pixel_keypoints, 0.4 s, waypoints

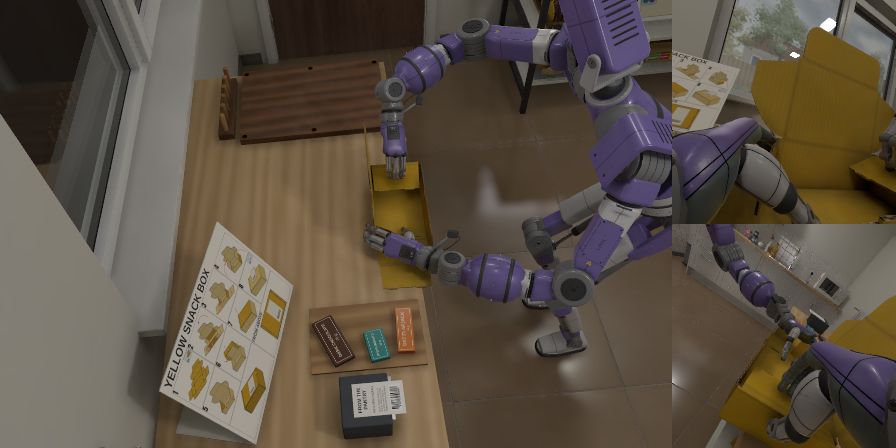R 179 -156 1808, 8 71 70, 0 70 -71, 36, tips 15 20 124, 21 70 126, 4 72 125, -12 71 122. L 136 20 1730, -32 -33 89, 91 14 39, 90, tips 27 5 124, 21 -100 125, 4 -100 126, -12 -100 122. Base. Camera 1429, -7 -60 -80

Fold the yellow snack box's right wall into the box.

R558375508558414508559431513t500507499i500495499m500499500r500495500 L568534507568516507531506506t485511497i500503500m500500500r500500500 B500500500
